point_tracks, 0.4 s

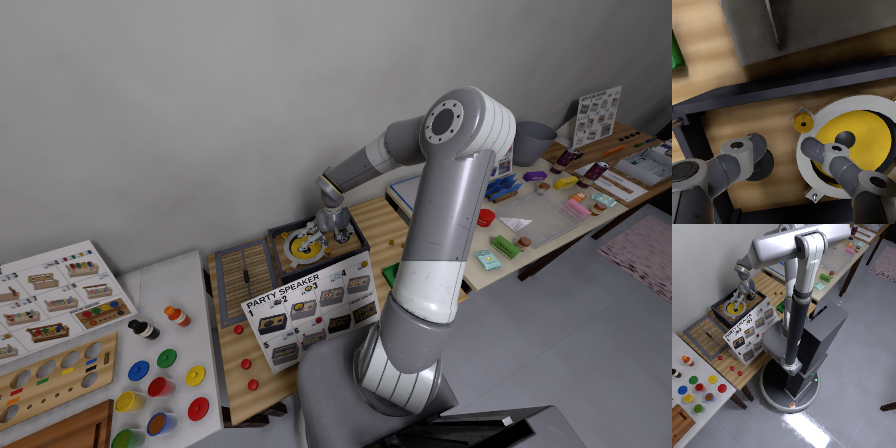R -10 61 912, 0 64 77, -99 11 -10, 33, tips 0 -29 175, 30 123 158, 0 27 178, -30 123 158. Base. Camera 940, 0 -64 -77
0: (331.9, 218.5, 0.820)
1: (339.2, 238.4, 0.915)
2: (325.3, 240.1, 0.910)
3: (0.000, -0.029, 0.175)
4: (0.030, 0.123, 0.158)
5: (0.000, 0.027, 0.178)
6: (-0.030, 0.123, 0.158)
base: (0.000, 0.000, 0.000)

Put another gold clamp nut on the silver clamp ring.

0: (358.2, 206.9, 0.837)
1: (362.2, 226.9, 0.934)
2: (349.2, 230.2, 0.924)
3: (0.000, -0.029, 0.176)
4: (0.030, 0.124, 0.157)
6: (-0.030, 0.126, 0.155)
